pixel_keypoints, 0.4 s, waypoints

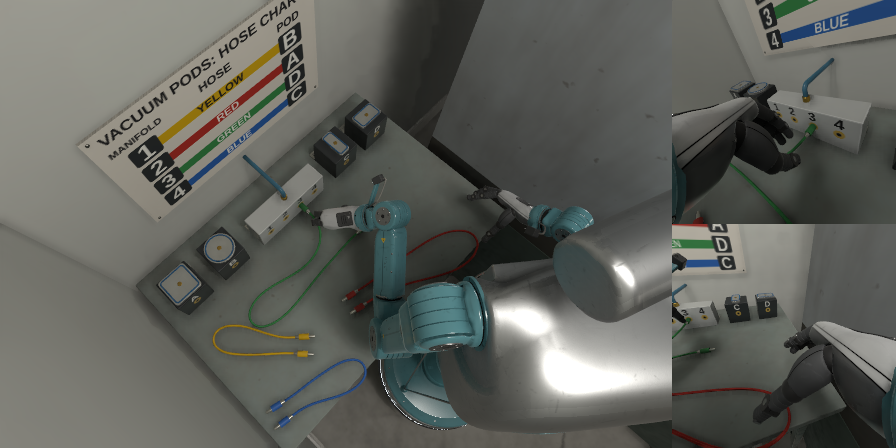R 367 -17 1130, -63 39 68, -18 -92 36, 96, tips 15 -12 123, 21 106 124, 4 106 125. L -18 -23 1163, -21 -5 98, 96 -20 19, 25, tips 15 -27 125, 24 -67 126, 7 -67 125. Base. Camera 1181, 1 -35 -94

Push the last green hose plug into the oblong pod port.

R683459500648520500635458500 L513496497513497499494489498t500500500i500500500m500500500 B500500500
